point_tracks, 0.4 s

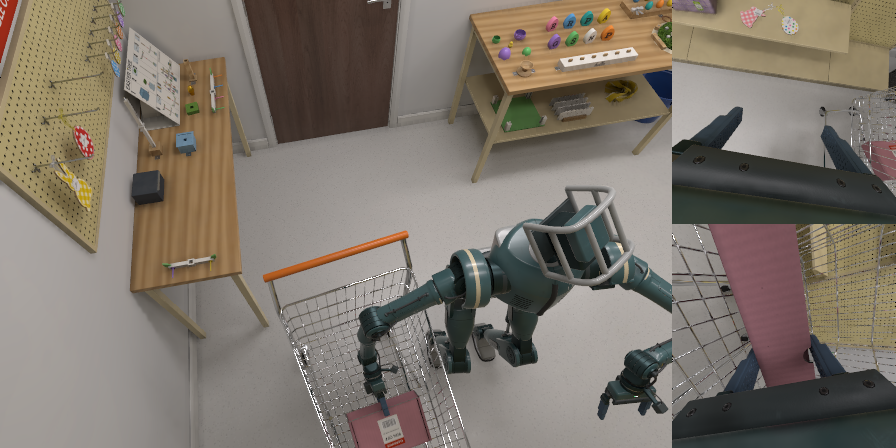R 180 693 1668, 30 95 4, 14 0 -99, 64. L 840 554 1303, 9 85 53, -99 11 0, 110. Base. Camera 2412, -4 -49 -87
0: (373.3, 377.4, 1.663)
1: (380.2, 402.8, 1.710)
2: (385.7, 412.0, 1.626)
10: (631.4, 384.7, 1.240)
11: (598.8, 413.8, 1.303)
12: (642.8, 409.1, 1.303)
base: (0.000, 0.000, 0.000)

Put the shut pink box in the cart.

0: (373.4, 377.0, 1.667)
1: (380.5, 402.9, 1.709)
2: (385.5, 411.3, 1.631)
10: (631.4, 384.6, 1.240)
11: (598.8, 413.7, 1.303)
12: (642.8, 409.0, 1.303)
